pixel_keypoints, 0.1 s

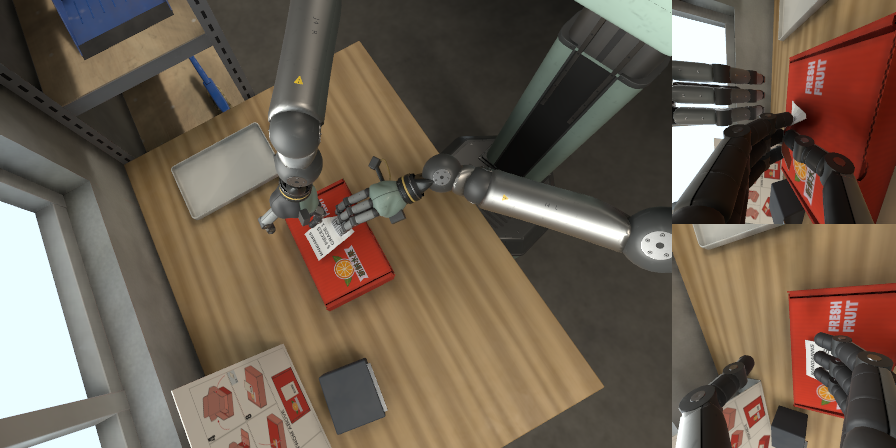R -99 -6 809, -17 40 90, 88 -35 32, 69, tips 0 -44 145, 23 43 146, 0 42 147, -23 43 147. L 18 -9 833, -83 39 40, 46 7 88, 0, tips 0 8 144, 23 0 144, 0 -5 147, -23 -4 145. Base. Camera 1716, -11 -27 -96

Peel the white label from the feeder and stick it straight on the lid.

R460465501436514499476491502t500500500i500500500m500500500r500500500 L554461515510495514506494514t500496498i500500501m500509496r500500500 B500500500
